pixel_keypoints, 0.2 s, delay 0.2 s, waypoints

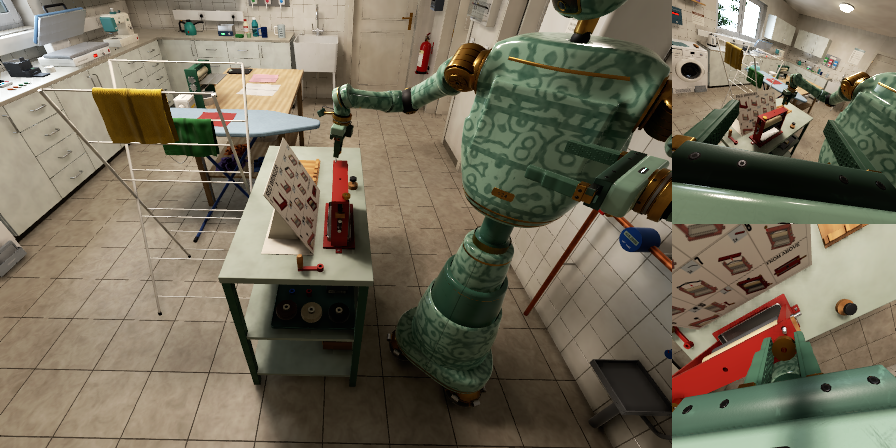R 6 -276 1223, -11 75 66, 27 -61 74, 27. L 355 -104 514, -58 -47 66, 81 -43 40, 110. Base. Camera 834, 2 -77 -64

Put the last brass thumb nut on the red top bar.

R504347500500394508501390492 L807448500737383500694426500 B500500500
